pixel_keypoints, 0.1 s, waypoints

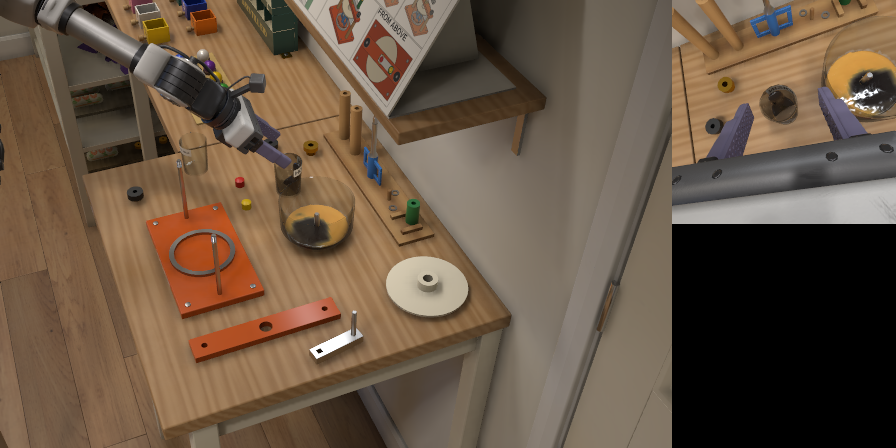R -104 -136 1510, 65 41 64, 28 65 -71, 72. Base. Camera 1028, 2 -74 -67

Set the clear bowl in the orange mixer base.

R422349462457395461467421479 B499500500
